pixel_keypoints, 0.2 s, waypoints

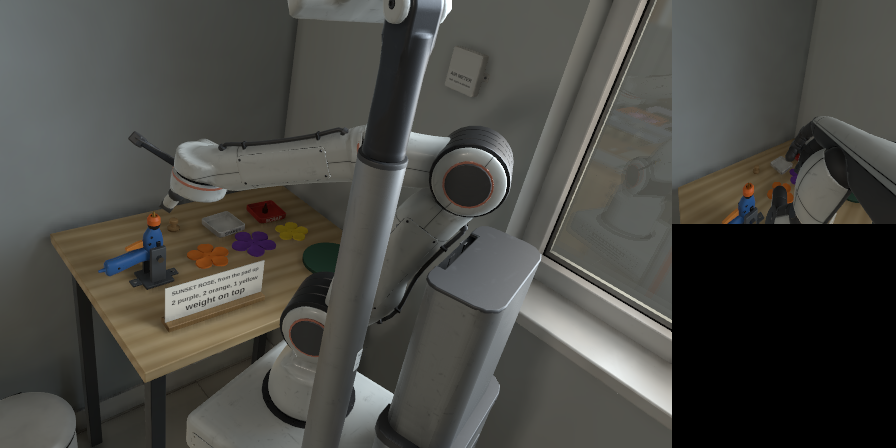R -317 -70 1151, -54 44 72, 35 -66 66, 28, tips 23 32 154, 23 101 156, 9 62 106, -14 57 94, -30 55 85. Base. Camera 859, 16 -85 -50

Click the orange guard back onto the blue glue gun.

done
